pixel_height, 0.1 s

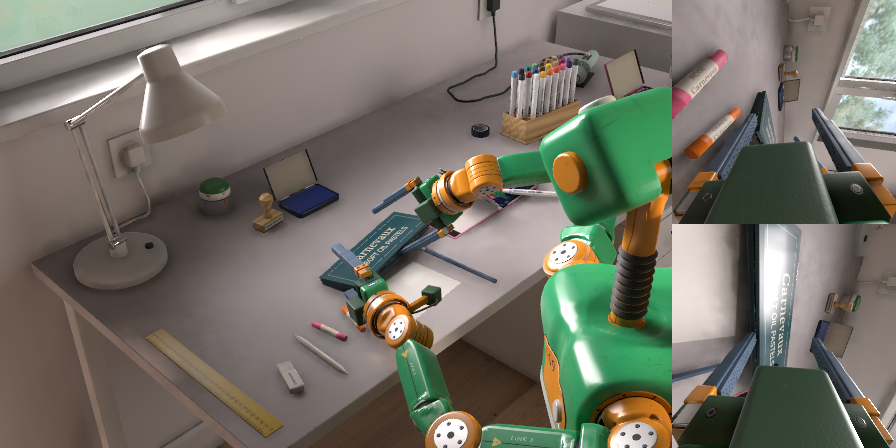R 68 801 1279, -61 67 41, -55 -74 38, 80. L -20 797 1139, -40 13 91, -20 -98 6, 80. Camera 858, -2 52 85, 100 5 0

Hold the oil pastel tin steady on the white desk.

R391219073500500500500 L344270064
